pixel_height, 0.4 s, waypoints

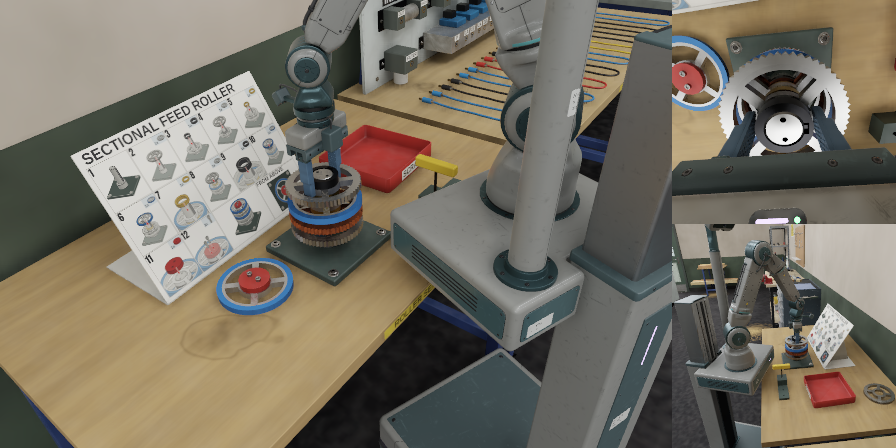R -63 531 859, 1 100 0, 64 0 77, 61. Base. Camera 682, -4 59 80, 100 7 0

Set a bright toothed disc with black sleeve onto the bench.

R317152211500500500490
